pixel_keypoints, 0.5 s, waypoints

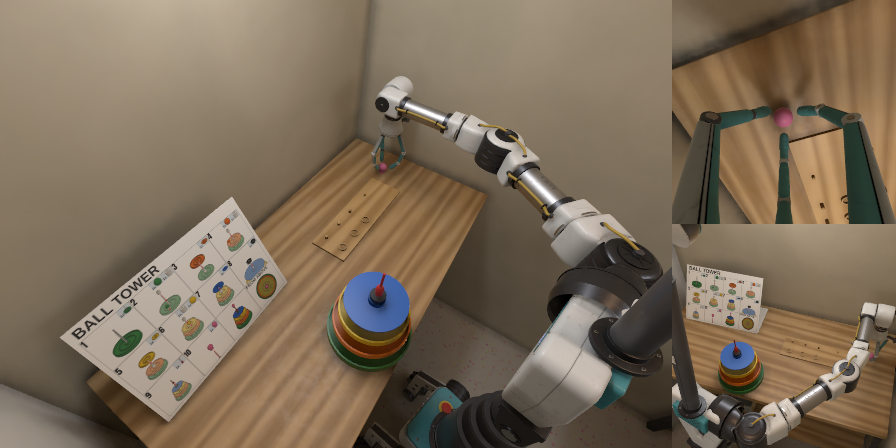R 181 -228 1289, -5 65 76, 14 76 -64, 46, tips 0 -29 199, 25 15 200, -26 15 199. Base. Camera 862, 5 -65 -76

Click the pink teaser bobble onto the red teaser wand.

R552373506544405503547419508t500500500i498499500m500500500 B500500500
